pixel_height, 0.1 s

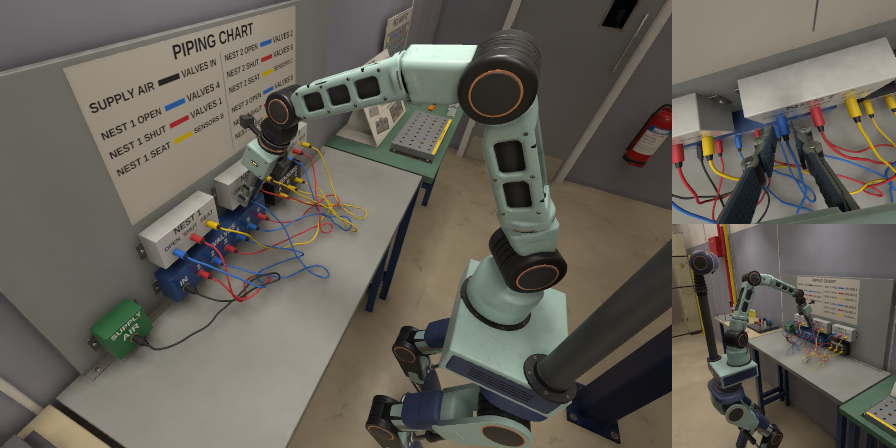R -173 519 658, -39 90 19, 43 0 90, 25. Base. Camera 696, 5 67 74, 100 -8 0

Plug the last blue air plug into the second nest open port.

R248193180500500500500
